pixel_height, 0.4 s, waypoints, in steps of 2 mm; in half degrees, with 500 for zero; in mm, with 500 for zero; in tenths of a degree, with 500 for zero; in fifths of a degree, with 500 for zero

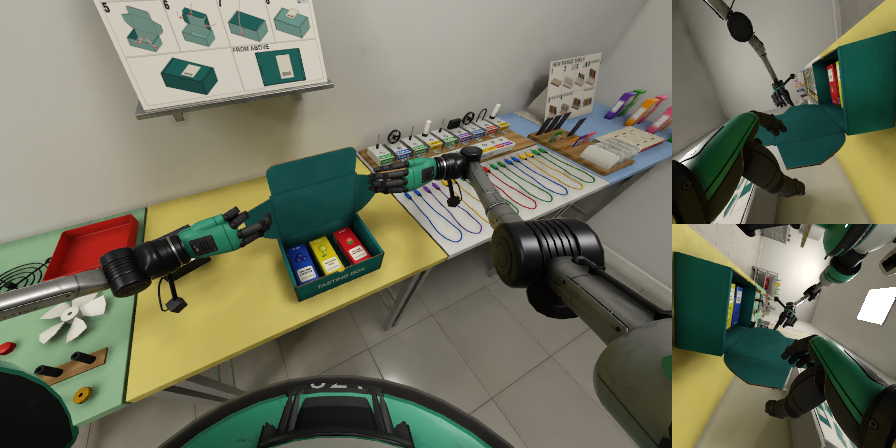R 121 394 498, -82 34 46, -54 -23 -81, 69, tips 15 5 125, 21 89 126, 4 89 125, -13 90 122, -28 92 108. L -201 394 349, 20 35 92, -96 23 13, 84, tips 15 2 125, 24 -95 126, 6 -98 125, -10 -40 66, -21 -39 59. Base. Head 0 48. Camera 1446, 0 75 66, 100 0 0

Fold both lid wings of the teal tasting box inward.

R375179526500500499501t500500500i500500500m500500500r500499500l500500500 L248217527500500500489t500495500i500505500m500508500r500500500l500500500 B500500500
